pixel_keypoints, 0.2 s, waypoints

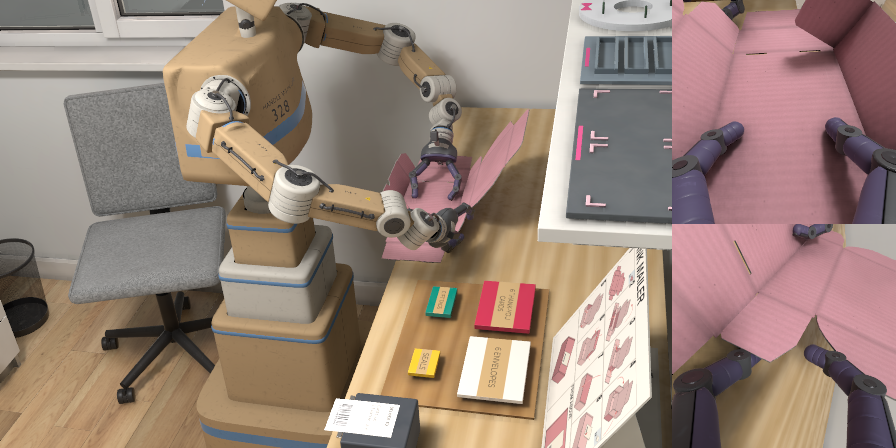R 293 7 2012, 55 -2 84, 37 -89 -26, 35, tips 0 -26 146, 0 26 147. L 244 -76 2213, -17 91 -39, -95 -6 29, 74, tips 0 46 146, 0 -45 147. Base. Camera 1140, -11 -84 -53

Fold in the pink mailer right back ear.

R591468516605486518615450519t500500500i500501499 L602395501575455502616458501t500500499i500492500 B500500500
